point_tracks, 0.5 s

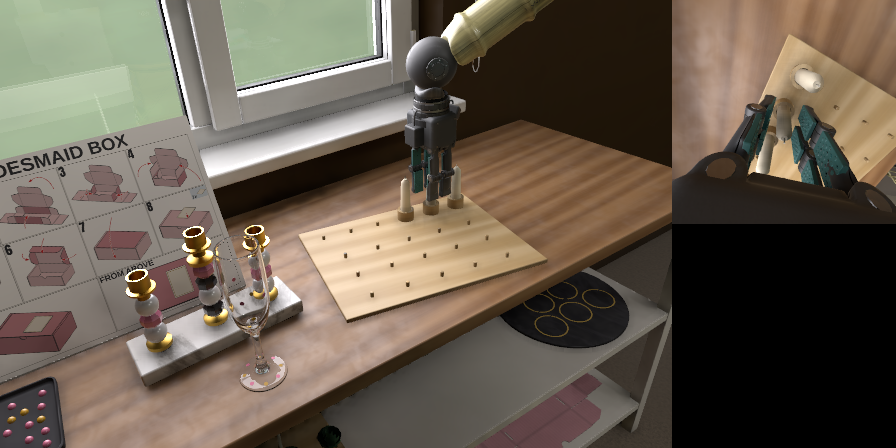R 183 -75 997, 9 86 51, 49 40 -77, 33. Camera 1286, -8 -86 -51
0: (430.3, 124.6, 0.937)
1: (421.5, 179.3, 1.018)
2: (439.0, 188.8, 0.977)

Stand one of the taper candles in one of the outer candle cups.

0: (430.5, 130.1, 0.942)
1: (425.6, 186.3, 1.013)
2: (434.5, 191.2, 0.992)
